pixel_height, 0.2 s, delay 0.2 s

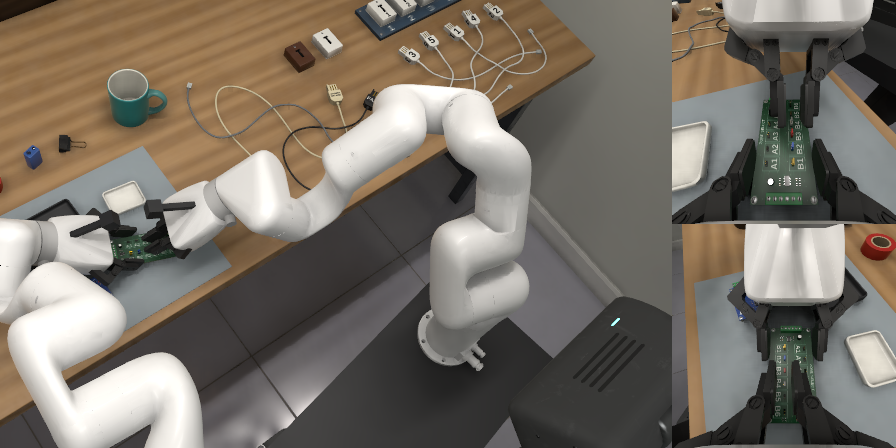R -93 1258 600, -69 69 -22, -31 0 95, 16. L -149 1285 593, 81 52 27, 31 1 -95, 59. Camera 1309, 17 87 46, 98 -19 0

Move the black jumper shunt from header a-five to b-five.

R161225056499500499492 L126251013499500501489
